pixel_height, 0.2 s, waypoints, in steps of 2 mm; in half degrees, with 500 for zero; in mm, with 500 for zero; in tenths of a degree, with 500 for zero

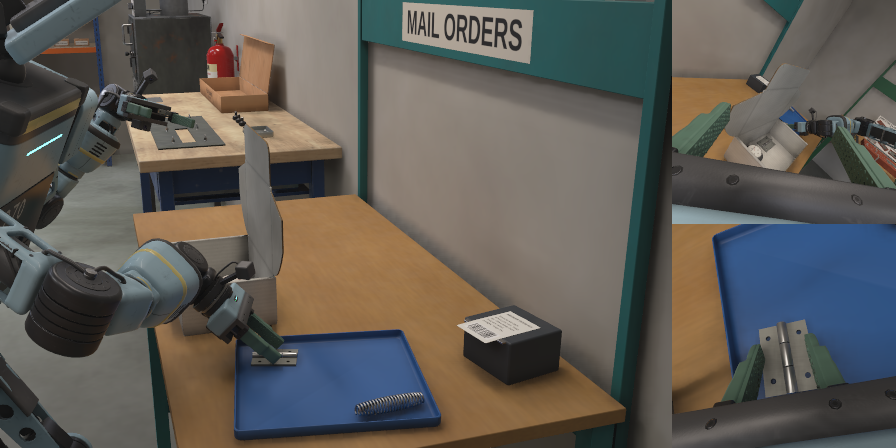R -110 596 1195, 72 69 -1, -2 1 -100, 45. L -377 290 1723, 72 7 -69, -64 -32 -70, 110. Base. Camera 1421, 0 30 95, 100 1 0

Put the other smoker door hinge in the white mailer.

R274348411500500500456 L168117565500500500500
